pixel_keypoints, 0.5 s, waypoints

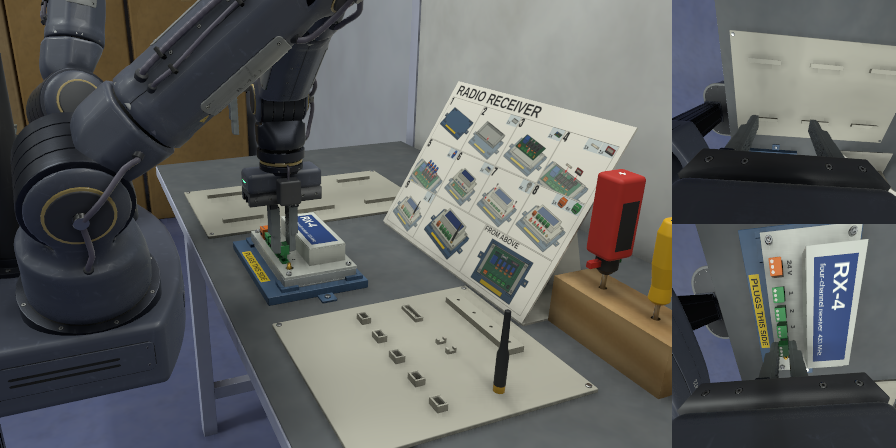R -81 30 968, -1 93 37, 93 -13 35, 13. L -159 -193 1241, 0 93 37, 93 -14 34, 72. Base. Camera 443, 0 -93 -37

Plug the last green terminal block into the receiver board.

R445437508441547510453545505 L417261500442350500397356500 B500500500
